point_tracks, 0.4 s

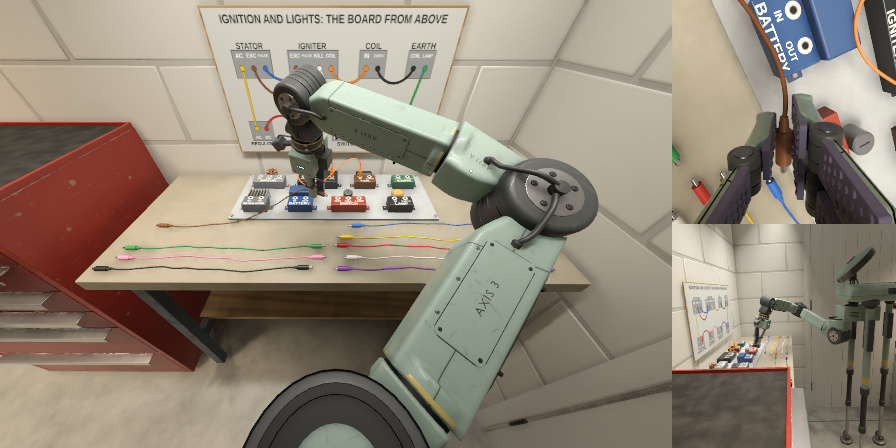R -56 -91 583, 0 49 87, 37 -81 45, 10. Base. Head 0 43. Camera 442, 0 -73 -68
0: (308.6, 152.7, 0.478)
1: (311.1, 192.2, 0.576)
2: (315.9, 183.7, 0.590)
base: (0.000, 0.000, 0.000)
head: (0.001, 0.750)

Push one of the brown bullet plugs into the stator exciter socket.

0: (293.8, 147.7, 0.484)
1: (299.6, 178.9, 0.596)
2: (304.2, 173.5, 0.601)
